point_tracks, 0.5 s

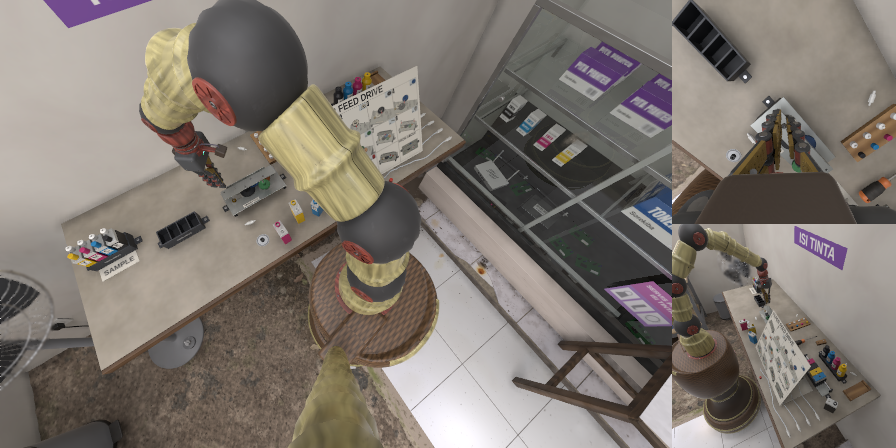R -378 -137 791, -3 36 93, 6 -93 36, 7. Base. Camera 1649, -1 -39 -92
0: (198.1, 157.2, 0.679)
1: (215.5, 183.7, 0.786)
2: (217.5, 176.2, 0.796)
base: (0.000, 0.000, 0.000)

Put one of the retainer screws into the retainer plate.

0: (197.5, 163.2, 0.695)
1: (216.2, 188.5, 0.802)
2: (217.4, 183.1, 0.810)
